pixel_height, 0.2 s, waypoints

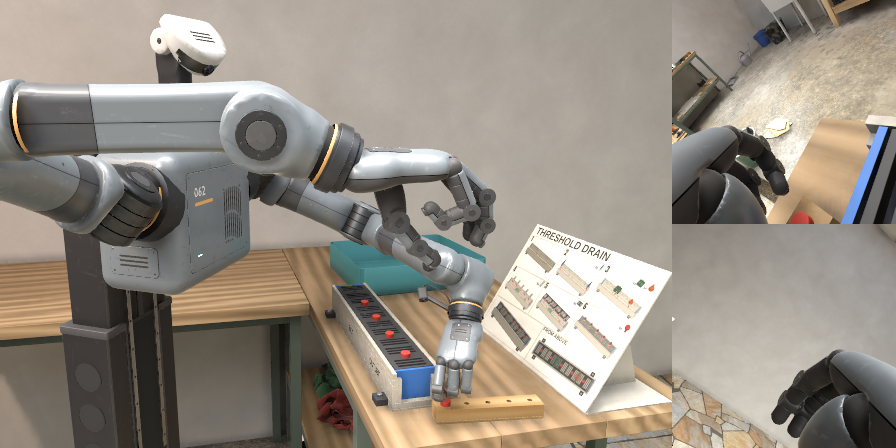R 117 139 551, 49 87 7, 86 -50 11, 31, tips 17 23 124, 26 71 124, 6 70 124, -13 40 66. L 204 516 915, 0 100 -3, 33 3 94, 16, tips 17 -24 108, 26 -69 109, 6 -44 75, -13 -41 67. Base. Camera 565, 0 21 98, 100 0 0

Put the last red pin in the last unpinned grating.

R449241426500500500501t500500500i499499500m500499500r500500500 L447400036500500500499t500500500i500500500m500500500r500500499 B500500500
